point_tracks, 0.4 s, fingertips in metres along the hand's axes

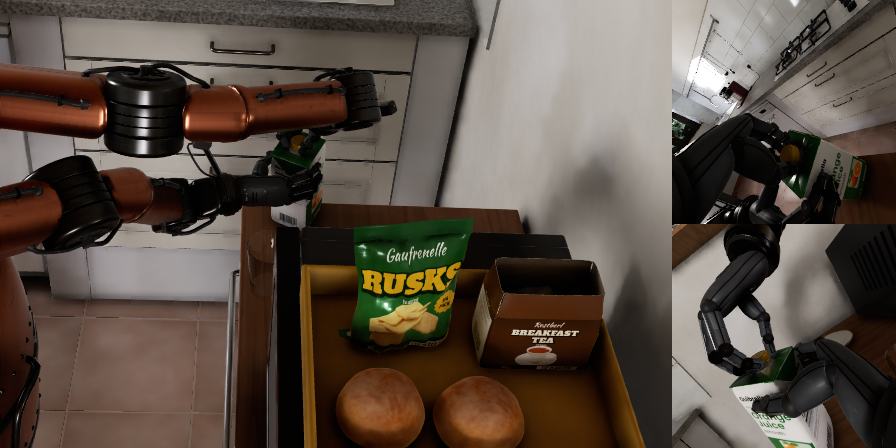R -62 -97 1558, 48 -52 71, 87 35 -33, 59, tips 16 2 104, 17 73 105, 3 73 105, -9 73 102. L -54 -128 1539, -13 61 78, 59 68 -43, 16, tips 4 -25 103, 19 -53 106, 2 -55 105, -11 -48 102. Camera 2019, 9 -73 -68
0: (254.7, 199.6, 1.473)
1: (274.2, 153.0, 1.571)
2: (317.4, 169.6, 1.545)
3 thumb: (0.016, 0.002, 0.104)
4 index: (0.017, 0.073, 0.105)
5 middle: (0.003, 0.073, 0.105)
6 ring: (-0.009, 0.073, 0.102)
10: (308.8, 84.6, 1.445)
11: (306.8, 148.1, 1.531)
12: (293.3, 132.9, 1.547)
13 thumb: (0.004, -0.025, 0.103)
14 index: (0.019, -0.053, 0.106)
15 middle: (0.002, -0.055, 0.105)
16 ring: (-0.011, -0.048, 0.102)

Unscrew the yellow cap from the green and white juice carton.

0: (255.0, 202.6, 1.474)
1: (280.2, 158.2, 1.569)
2: (314.6, 172.4, 1.548)
3 thumb: (0.016, 0.052, 0.090)
4 index: (0.017, 0.048, 0.101)
5 middle: (0.003, 0.059, 0.102)
6 ring: (-0.009, 0.068, 0.102)
10: (304.9, 81.3, 1.451)
11: (299.7, 141.5, 1.540)
12: (290.8, 133.0, 1.548)
13 thumb: (0.026, -0.067, 0.077)
14 index: (0.017, -0.026, 0.092)
15 middle: (0.004, -0.042, 0.099)
16 ring: (-0.011, -0.049, 0.102)
